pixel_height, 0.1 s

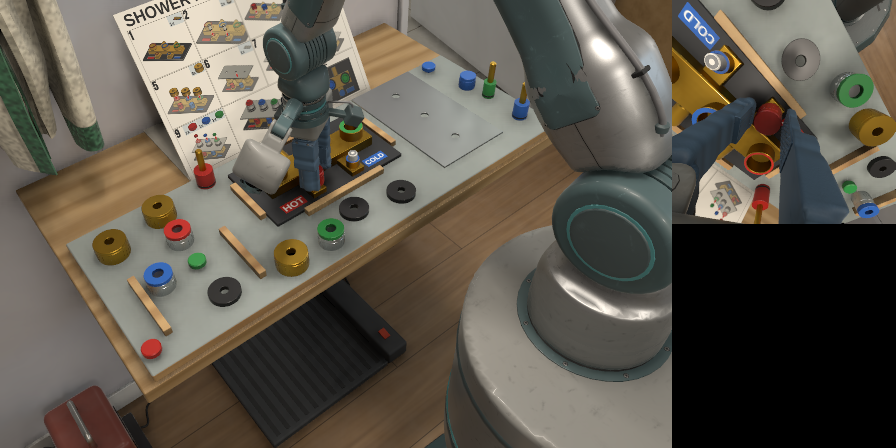R -68 706 758, -1 100 0, -31 0 -95, 36. Camera 773, -3 73 68, 100 4 0

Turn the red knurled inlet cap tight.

R316179067499439499500
